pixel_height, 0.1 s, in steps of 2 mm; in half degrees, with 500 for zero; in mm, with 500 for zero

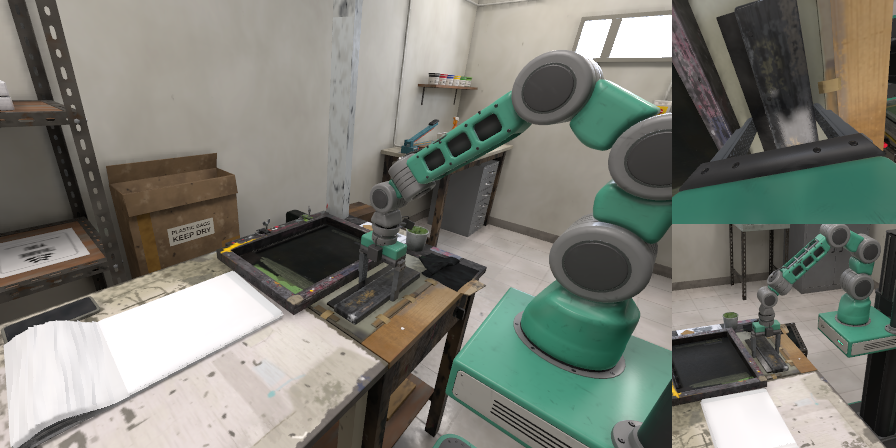R 137 498 727, -1 100 2, 73 2 -69, 96. Camera 1313, 2 40 92, 100 -5 0

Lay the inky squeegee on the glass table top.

R377286408500500500514
